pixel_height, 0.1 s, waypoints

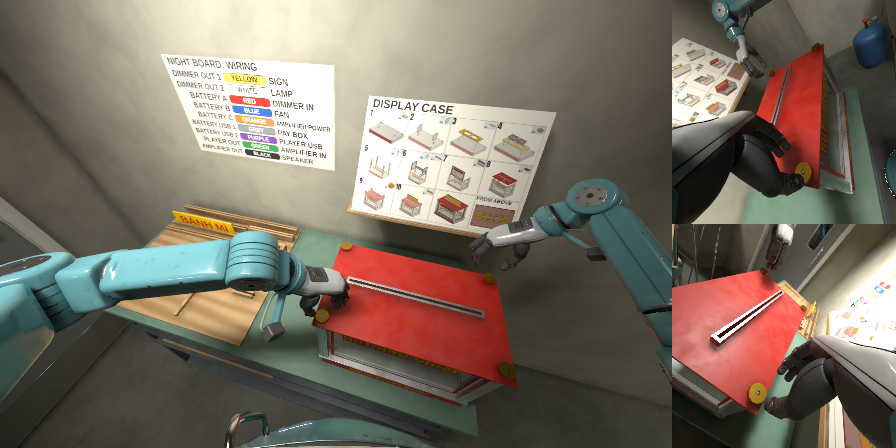R 377 476 345, 6 100 -5, -94 7 33, 37, tips 15 21 124, 21 73 125, 4 73 125. L -24 474 234, -5 100 1, -91 -4 -41, 38, tips 15 -20 125, 21 -73 125, 4 -73 125. Base. Head 0 45. Camera 804, 0 70 71, 100 0 0

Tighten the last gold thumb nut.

R492264327501474502499t500500500i500500500m500500500 L322306328500473498499t500500500i500500500m500500500 B500500500 E501500
